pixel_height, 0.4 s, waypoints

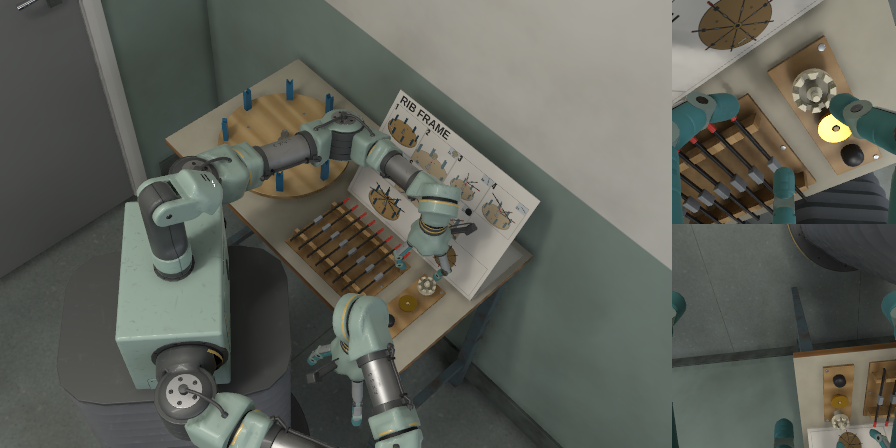R 89 1368 576, 0 100 0, -9 0 100, 142, tips 0 -82 147, 71 41 147, -71 41 147. L 259 1495 909, -1 100 0, 65 1 -76, 73, tips 0 45 147, 39 -22 147, -39 -22 147. Base. Camera 1592, 4 83 56, 100 -4 0

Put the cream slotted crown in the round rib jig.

R351376225500500500500 L428276072499496499501t500500500i500500500m500500500 B500500500
